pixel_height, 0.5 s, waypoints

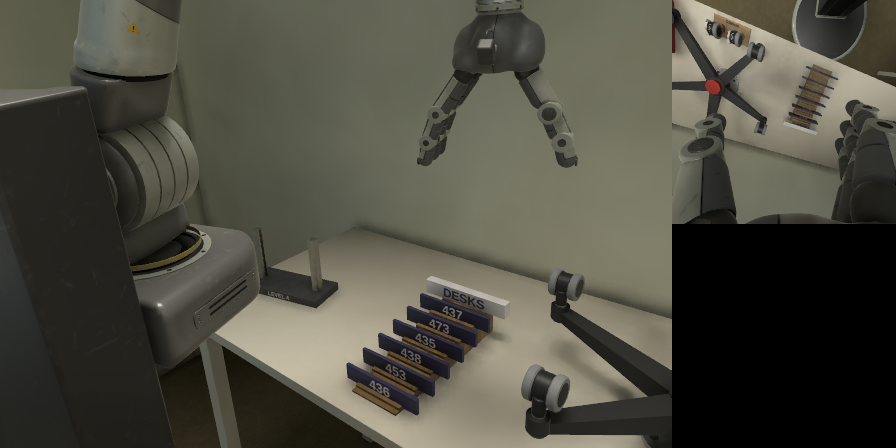R 204 203 729, 0 100 0, -89 0 46, 152, tips 0 -92 176, 30 90 178, 0 90 178, -30 90 178. Base. Camera 652, -3 38 93, 100 8 0

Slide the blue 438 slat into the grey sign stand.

R494147450 B390500500
